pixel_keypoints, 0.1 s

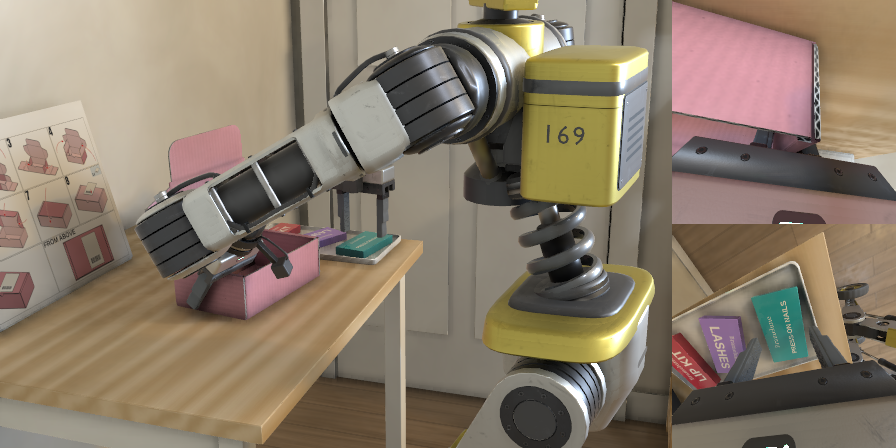R 50 6 1582, 3 96 29, 85 13 -51, 68. L -210 113 1330, -47 72 51, -50 27 -83, 23. Base. Camera 510, -3 -96 -29

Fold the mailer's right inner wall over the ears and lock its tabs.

R522428501 L394498495352596485380575501 B500500500
